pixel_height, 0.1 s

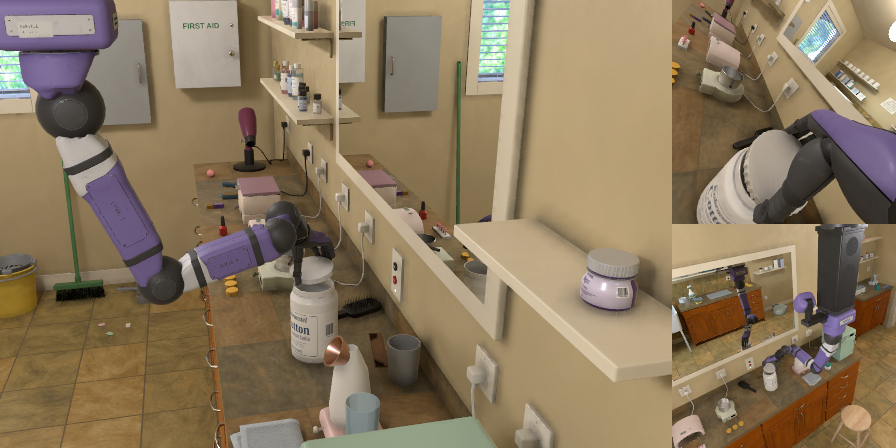R -64 678 1528, 7 98 17, 44 -18 88, 93, tips 15 -12 121, 21 103 119, 4 104 122, -12 101 120, -28 93 103. Base. Camera 925, 0 35 94, 100 0 0

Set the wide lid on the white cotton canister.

R309271234501500500493t497514501i499491502m502491501r500495501l500500500 B500500500
